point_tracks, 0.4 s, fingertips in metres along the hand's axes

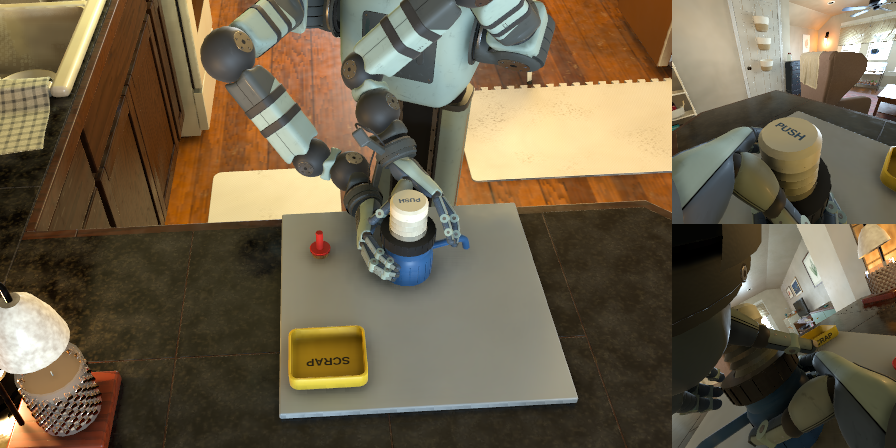R 114 43 1152, 81 50 -30, -57 57 -59, 73, tips 11 -3 105, 17 83 105, 3 82 106, -10 82 103. L 117 14 1120, -21 98 2, -94 -21 25, 81, tips 5 26 94, 20 -100 99, 3 -105 101, -11 -101 98. Base. Camera 1799, -3 -72 -69
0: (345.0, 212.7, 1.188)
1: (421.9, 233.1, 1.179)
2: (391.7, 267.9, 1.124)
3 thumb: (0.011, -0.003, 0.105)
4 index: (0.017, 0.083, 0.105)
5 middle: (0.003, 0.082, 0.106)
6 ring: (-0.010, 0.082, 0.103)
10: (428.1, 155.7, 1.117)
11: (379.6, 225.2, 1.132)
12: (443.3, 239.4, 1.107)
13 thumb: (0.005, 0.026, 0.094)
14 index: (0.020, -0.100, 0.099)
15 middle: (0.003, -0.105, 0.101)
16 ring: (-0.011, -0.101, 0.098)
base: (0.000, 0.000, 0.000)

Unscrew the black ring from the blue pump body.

0: (345.4, 211.9, 1.189)
1: (419.9, 234.8, 1.176)
2: (394.8, 264.0, 1.130)
3 thumb: (0.010, 0.024, 0.106)
4 index: (0.016, 0.071, 0.106)
5 middle: (0.004, 0.066, 0.105)
6 ring: (-0.010, 0.074, 0.103)
10: (427.4, 154.3, 1.118)
11: (379.1, 223.9, 1.133)
12: (442.7, 237.9, 1.108)
13 thumb: (0.007, 0.024, 0.096)
14 index: (0.019, -0.097, 0.101)
15 middle: (0.003, -0.099, 0.104)
